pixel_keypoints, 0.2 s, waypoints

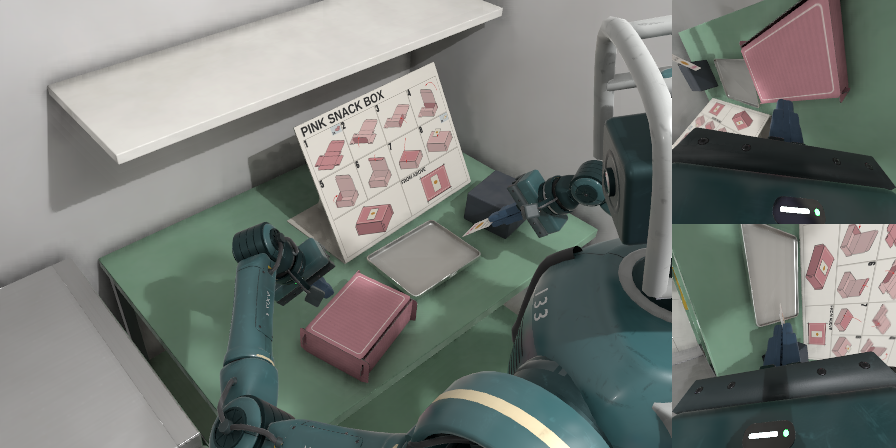R 310 -10 1231, -57 28 77, -57 -81 -12, 0. L -19 115 1114, 46 39 80, -78 60 16, 0. Base. Camera 1727, 0 -77 -64

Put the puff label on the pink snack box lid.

R685476481637509481632500481 L453562500483603500494591500 B500500500
